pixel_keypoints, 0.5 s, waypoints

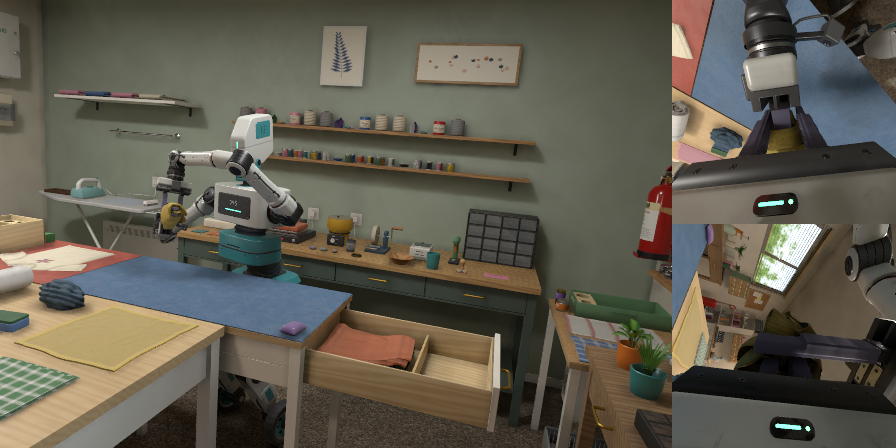R -620 -45 1820, 50 -18 -85, 4 -97 23, 13. L -660 -11 1887, -7 98 -17, 86 15 48, 43. Base. Camera 724, 8 -98 -17

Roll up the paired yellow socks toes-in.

R332490500338487500339475500 L338451498341495497328493500 B500500500
